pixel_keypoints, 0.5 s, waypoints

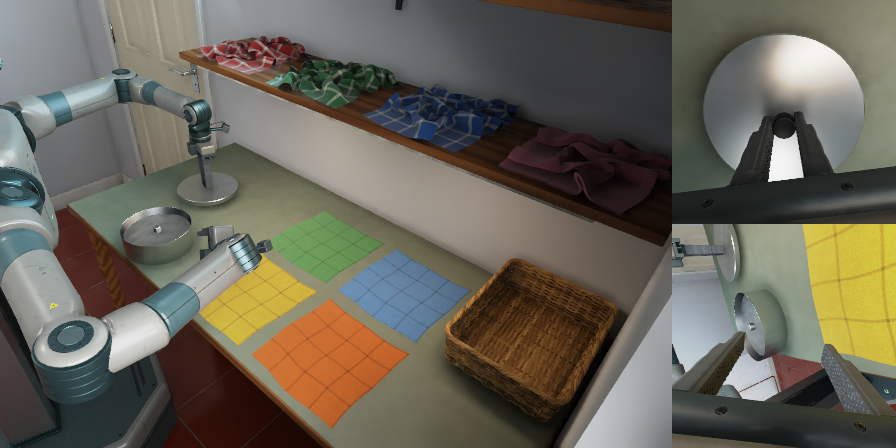R -328 79 1138, -52 7 85, 8 100 -3, 99. L -452 -145 1601, -4 82 58, 54 50 -67, 27. Base. Camera 1647, 4 -81 -58

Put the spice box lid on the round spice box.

R383545500 L357375451364427458361423447 B500500500
